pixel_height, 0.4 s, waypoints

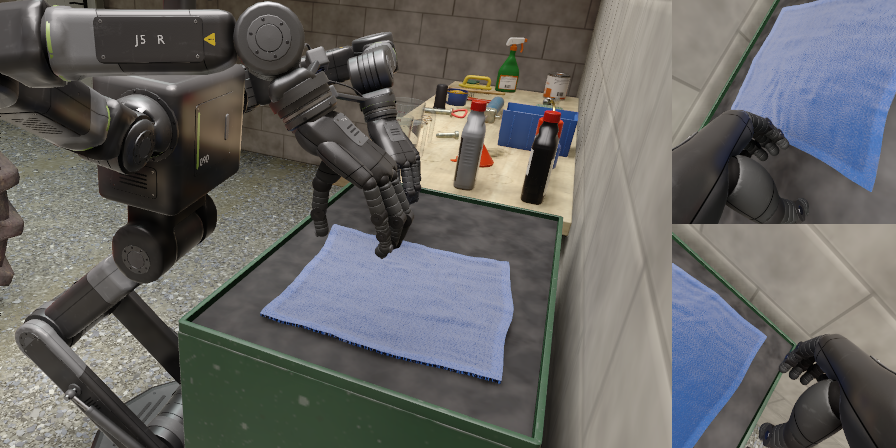R 40 265 556, -2 100 0, 96 2 -28, 60, tips 15 9 124, 21 84 126, 4 84 125, -12 84 122, -27 91 108. L 107 364 921, -8 99 11, -58 -14 80, 59, tips 15 -10 124, 21 -84 126, 4 -84 125, -12 -84 122, -27 -92 108. Camera 438, 3 42 91, 100 -7 0

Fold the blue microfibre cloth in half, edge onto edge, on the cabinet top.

R423270132501502500472t500515500i500487500m500487500r500487500l500480501 L431207078497477496473t500486500i500513500m500513500r500513500l500520501
